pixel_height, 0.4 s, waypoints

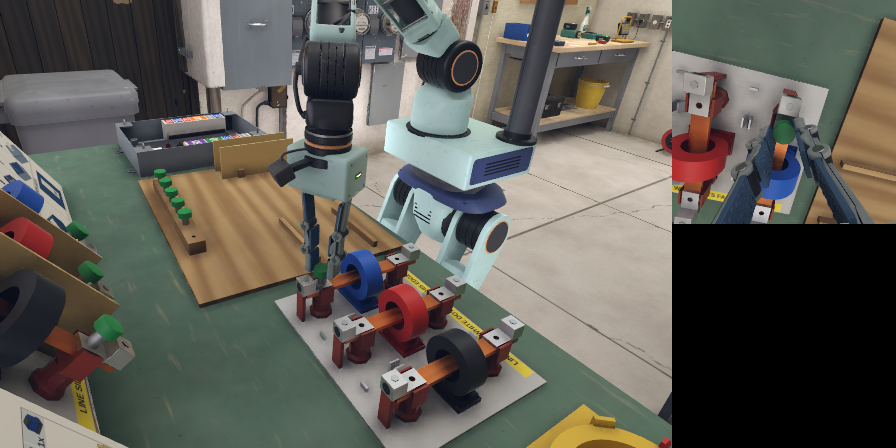R 0 387 582, 0 100 0, -87 0 49, 25. Base. Camera 491, 3 48 87, 100 -5 0

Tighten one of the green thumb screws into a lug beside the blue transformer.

R322260103500605500475 B500500500
